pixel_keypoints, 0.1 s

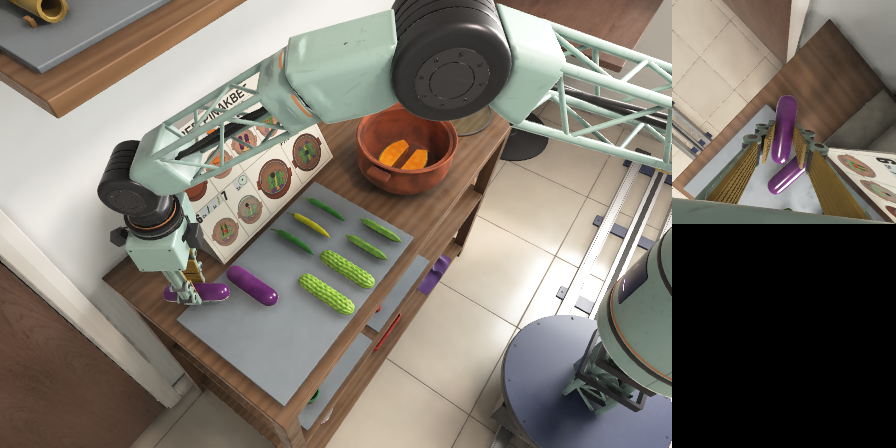R -298 130 965, 0 58 81, -2 -81 58, 35. Camera 1703, -1 -59 -81

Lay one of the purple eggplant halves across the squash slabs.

R355516475368581480372551475
